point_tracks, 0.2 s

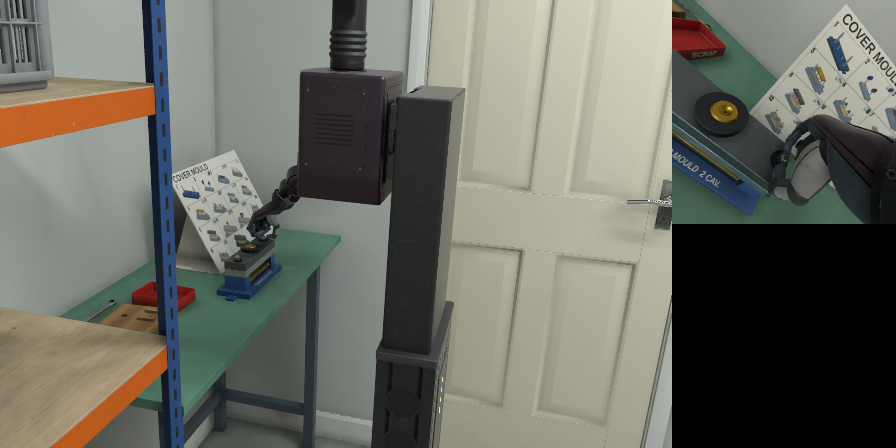R -201 43 1772, -2 95 30, -95 -11 28, 10, tips 14 24 90, 16 55 91, 5 38 53, -9 35 48, -19 35 44. Base. Camera 663, 4 -95 -30
0: (262.2, 196.6, 1.736)
1: (267.6, 239.0, 1.768)
2: (257.7, 237.8, 1.776)
3: (0.014, 0.024, 0.090)
4: (0.016, 0.055, 0.091)
5: (0.005, 0.038, 0.053)
6: (-0.009, 0.035, 0.048)
7: (-0.019, 0.035, 0.044)
base: (0.000, 0.000, 0.000)

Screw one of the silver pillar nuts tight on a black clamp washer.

0: (262.7, 196.4, 1.738)
1: (268.4, 238.5, 1.771)
2: (257.8, 237.7, 1.776)
3: (0.014, 0.023, 0.090)
4: (0.015, 0.056, 0.091)
5: (0.005, 0.037, 0.059)
6: (-0.009, 0.034, 0.053)
7: (-0.018, 0.033, 0.048)
